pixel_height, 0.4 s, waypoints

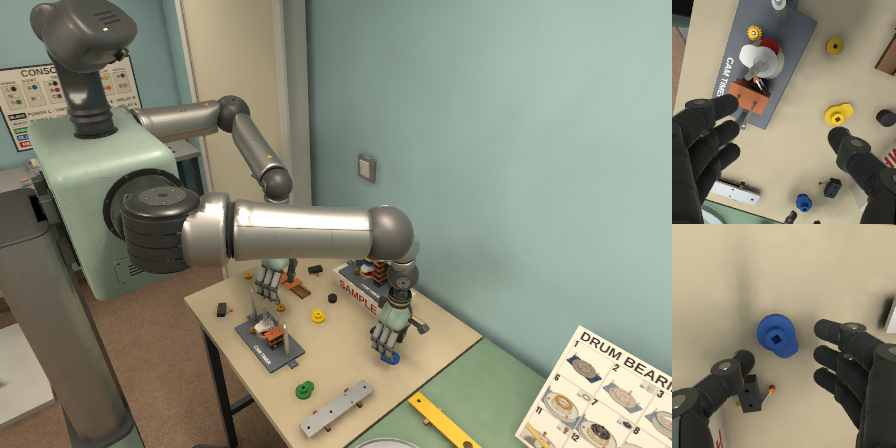R 155 877 796, -4 100 -5, -68 -6 -73, 48, tips 0 -34 145, 23 33 146, 0 32 147, -23 32 147. L -151 763 898, -2 100 -2, 51 3 86, 73, tips 0 46 145, 23 -44 146, 0 -45 147, -23 -45 146. Base. Camera 939, 0 53 85, 100 0 0

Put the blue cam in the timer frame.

R392343060501500499501t500499500i500500500m500499500r500500500 L290276148501426499501t500500500i500500500m500499500r500500500 B500500500
